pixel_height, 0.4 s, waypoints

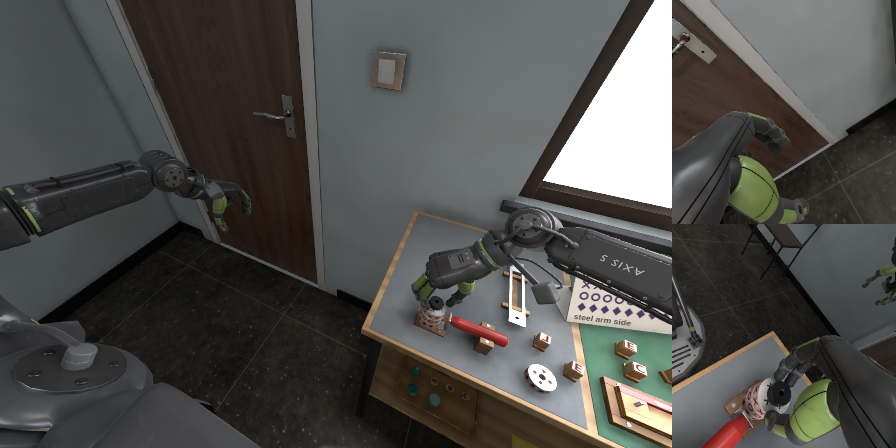R 210 485 295, 1 100 0, -100 1 6, 34, tips 15 22 124, 24 70 125, 6 71 125, -10 42 58, -22 40 53. L -266 459 524, 1 100 0, -45 0 -89, 60, tips 15 -9 125, 24 -84 125, 6 -84 126, -10 -40 66, -22 -39 59. Base. Camera 563, 0 67 74, 100 0 0

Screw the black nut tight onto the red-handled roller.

R436300078500402499501t500500500i500501500m500500500r500499506l500499504 L234218104500500500501t500500500i500499500m500500500r500500500l500500500 B500500500
